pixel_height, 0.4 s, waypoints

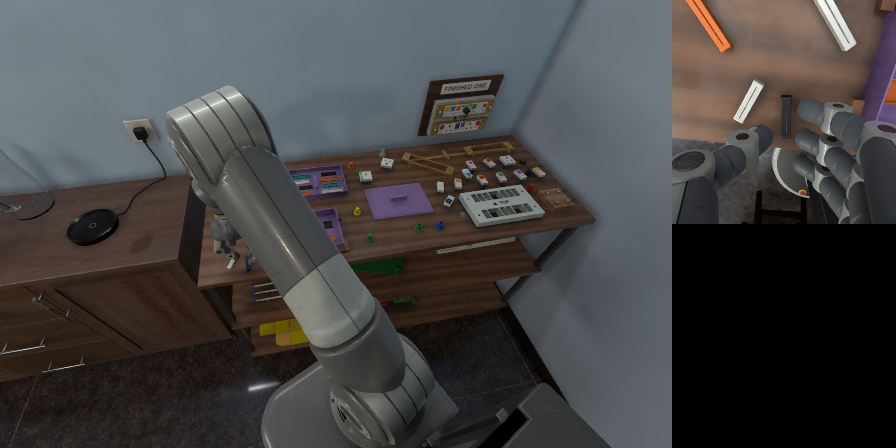R -289 776 538, 0 100 -1, 97 0 25, 21, tips 0 -23 176, 30 21 178, 0 21 178, -30 21 178. Base. Camera 842, 0 76 65, 100 0 0

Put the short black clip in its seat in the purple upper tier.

R246259021501496500501t500500500i500500500m500500500r500500500
